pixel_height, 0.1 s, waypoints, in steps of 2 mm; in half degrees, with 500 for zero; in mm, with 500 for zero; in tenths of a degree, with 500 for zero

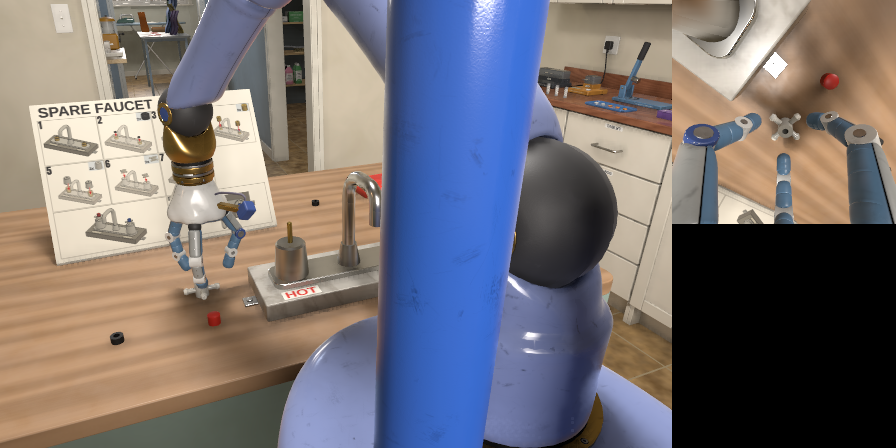R -212 396 714, -1 100 1, -82 0 -57, 59, tips 0 -38 146, 33 18 147, -33 18 147. Base. Camera 1290, 0 41 91, 100 1 0

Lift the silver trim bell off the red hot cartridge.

R213238471500525500502t500498500i500500500m499500500 B500500500
